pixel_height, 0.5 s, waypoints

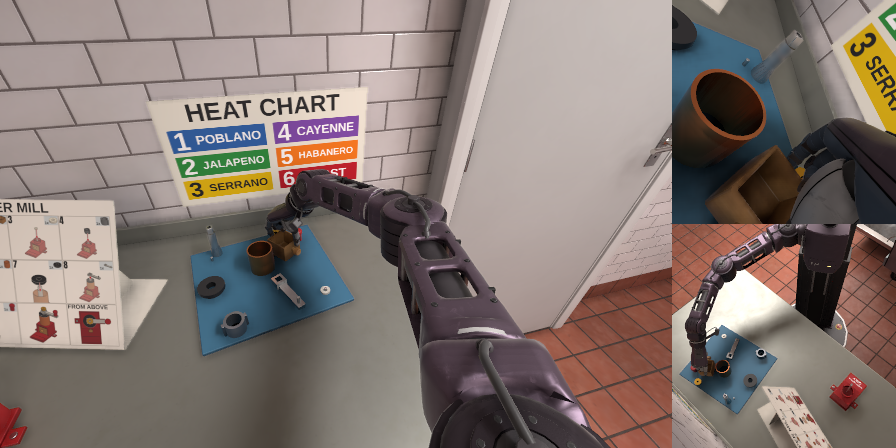R -130 496 600, 4 100 8, -91 0 42, 38, tips 12 5 104, 13 74 105, 5 37 61, -8 34 54, -18 33 49. Base. Head -45 37. Camera 544, 0 60 80, 100 0 0

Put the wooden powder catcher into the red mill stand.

R282231070500500500485t501517499i501484499m500500494r500500497l500500496 B500500500 E500500
